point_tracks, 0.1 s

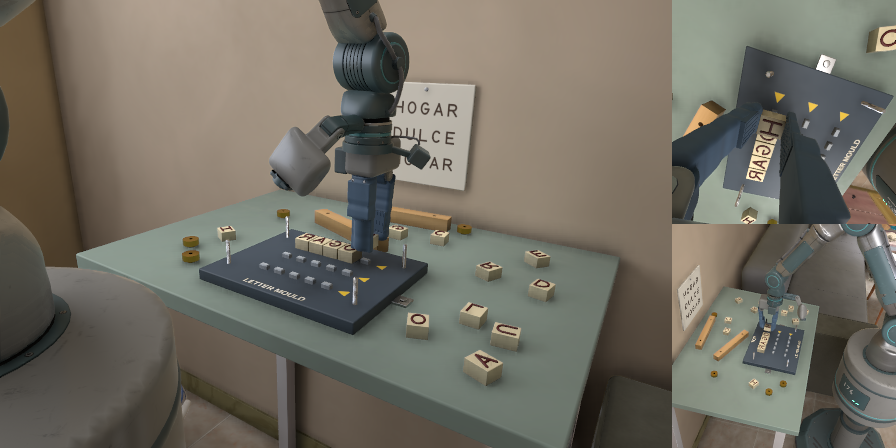R 41 26 708, -2 95 32, -55 26 -79, 28. Base. Camera 311, 2 -95 -32
0: (366.2, 159.4, 0.669)
1: (371.1, 235.9, 0.727)
2: (354.5, 245.3, 0.689)
base: (0.000, 0.000, 0.000)

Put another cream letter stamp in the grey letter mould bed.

0: (366.6, 167.7, 0.674)
1: (369.2, 244.4, 0.726)
2: (356.7, 251.7, 0.697)
